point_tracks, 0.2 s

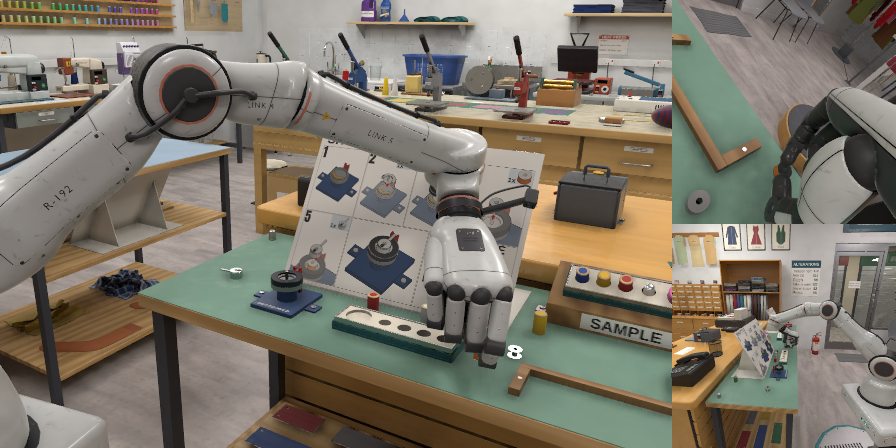R 193 185 802, -1 97 22, -2 22 -97, 3, tips 24 47 154, 26 83 156, 9 62 92, -14 58 82, -30 59 74. Camera 447, 2 -95 -31
0: (483.2, 275.0, 0.775)
1: (475.6, 355.7, 0.813)
2: (479.4, 363.4, 0.791)
3: (0.024, 0.047, 0.154)
4: (0.026, 0.083, 0.156)
5: (0.009, 0.062, 0.092)
6: (-0.014, 0.058, 0.082)
7: (-0.030, 0.059, 0.074)

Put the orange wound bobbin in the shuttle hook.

0: (483.2, 272.1, 0.774)
1: (476.0, 353.3, 0.811)
2: (479.2, 359.9, 0.791)
3: (0.025, 0.054, 0.152)
4: (0.027, 0.076, 0.153)
5: (0.009, 0.063, 0.091)
6: (-0.015, 0.059, 0.081)
7: (-0.030, 0.059, 0.073)
